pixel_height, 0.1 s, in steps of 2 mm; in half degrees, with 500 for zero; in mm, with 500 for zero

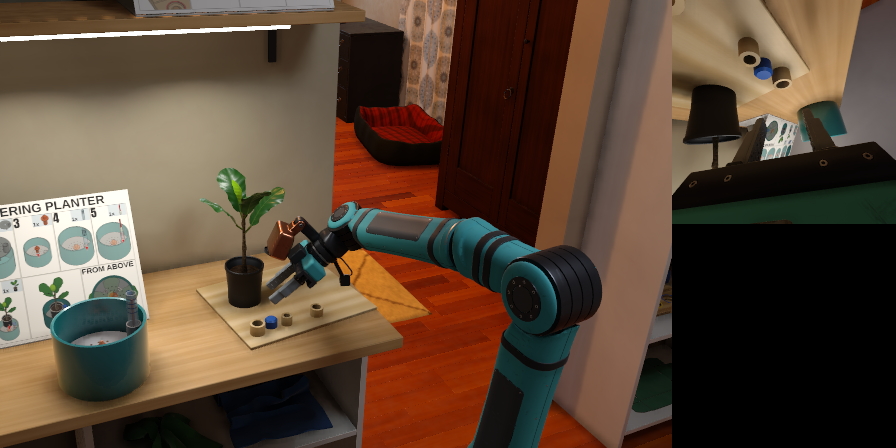R -101 818 1389, -73 67 -14, 18 0 -98, 51. Camera 1779, 2 42 91, 100 -4 0

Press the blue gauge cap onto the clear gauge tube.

R285301458500486499500
